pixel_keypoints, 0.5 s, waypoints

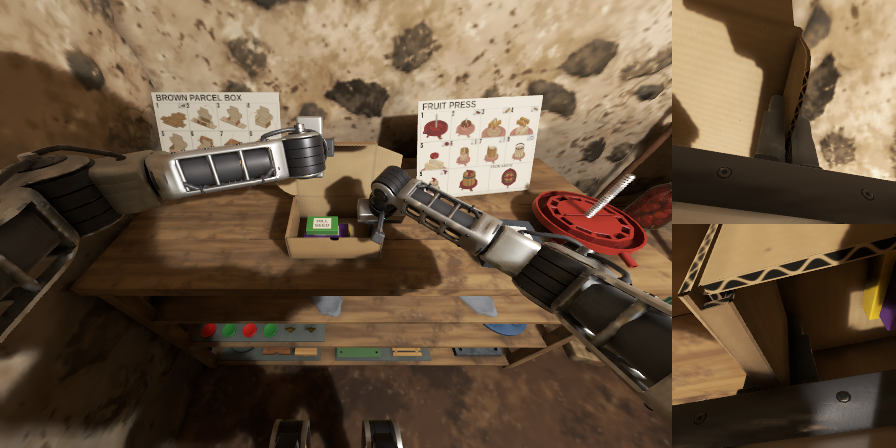R 109 8 639, 0 41 91, -100 0 0, 9. L -48 -191 531, 0 -41 91, 0 -91 -41, 2. Base. Head 0 45. Camera 1281, 0 -71 -71

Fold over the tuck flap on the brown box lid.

R545475503541505502534505502 L476425613479381546479390548 B500500500
